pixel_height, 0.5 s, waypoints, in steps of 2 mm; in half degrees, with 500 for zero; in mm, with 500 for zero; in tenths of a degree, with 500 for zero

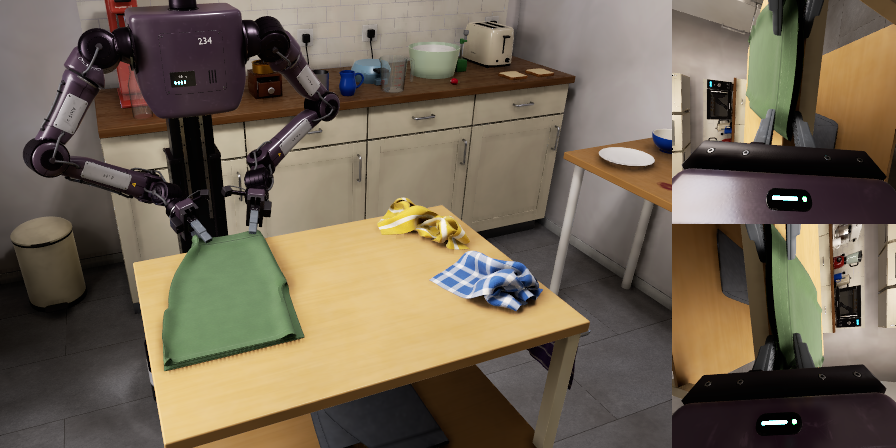R -342 769 1349, 64 36 -68, 14 -92 -35, 25. L -227 768 1395, 1 36 -93, -14 93 35, 25. Base. Camera 1597, 0 47 88, 100 0 0

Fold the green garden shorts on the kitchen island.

R206241414500500500487 L252233414500500500487 B500500500
